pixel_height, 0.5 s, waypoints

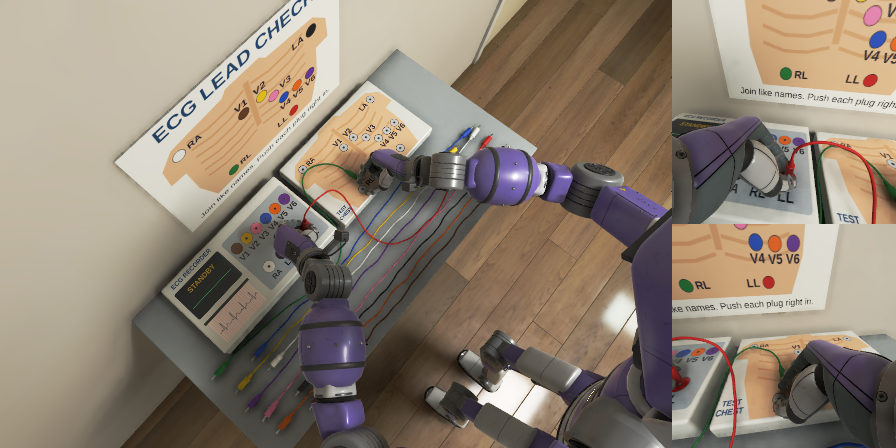R 59 1002 396, -48 83 -27, -45 3 89, 6, tips 14 32 124, 18 62 127, 6 44 74, -10 40 66. L -80 978 290, 19 81 55, 95 -1 -31, 6, tips 15 -31 125, 16 -62 126, 7 -44 74, -10 -40 66. Base. Camera 1054, -1 96 29, 100 1 0

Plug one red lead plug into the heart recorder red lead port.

R365183058501500502499t501500501i499500499m500500500r500500500 L304224077500502501501t500500500i500500500m500500500r500500500 B500500500
